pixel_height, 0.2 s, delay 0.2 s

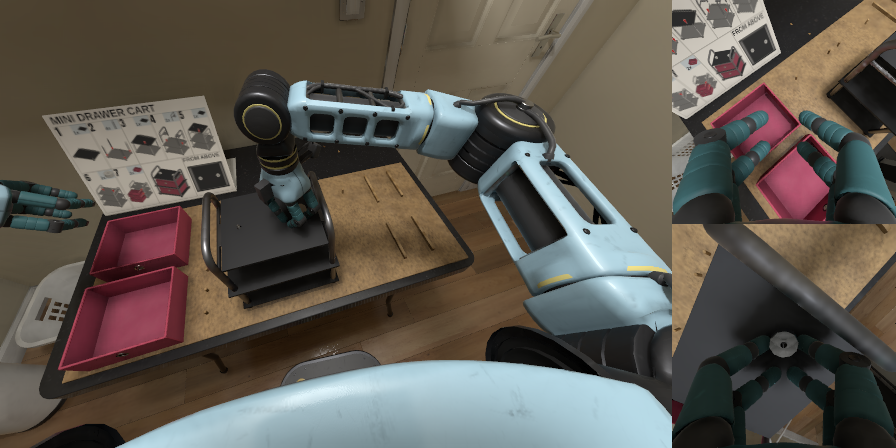R -87 368 282, 0 100 0, 80 0 -60, 23, tips 18 -20 130, 19 20 131, -19 10 128, -19 -11 128. L -479 318 258, 23 82 52, 91 0 -41, 30, tips 19 22 131, 19 -24 131, -19 -23 131, -19 22 131. Base. Camera 596, 0 82 58, 100 0 0

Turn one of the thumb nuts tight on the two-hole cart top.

R290208229500612500485t500508498i500487496m500496499r500504499 L071208278500500500499t500500500i500500500m500499500r500500500 B500500500
